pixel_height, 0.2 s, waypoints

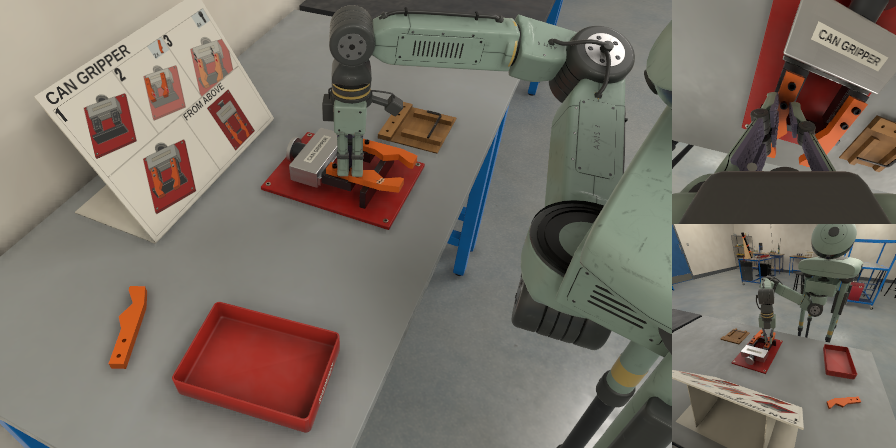R 16 630 781, -1 100 0, 8 0 100, 14. Base. Camera 712, -1 71 70, 100 2 0

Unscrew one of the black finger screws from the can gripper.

R349163082500561500500
